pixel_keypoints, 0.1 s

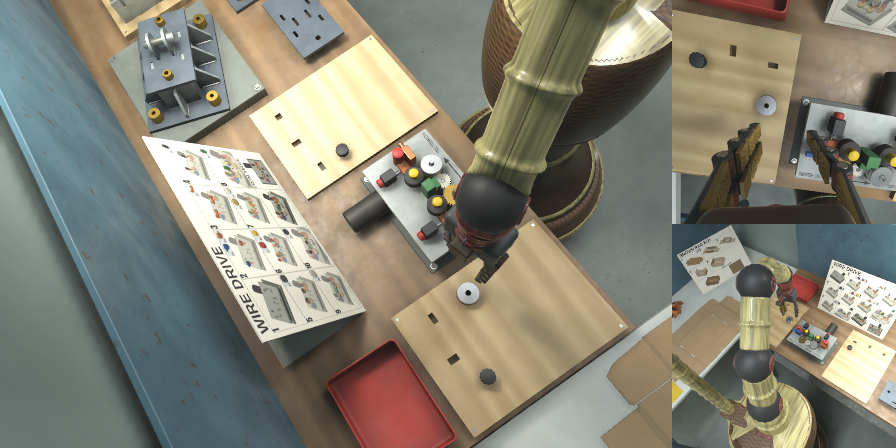R 223 52 877, 15 29 94, -71 -64 31, 60. Camera 1007, -15 -31 -94

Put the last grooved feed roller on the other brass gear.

R643555531654603527617557527
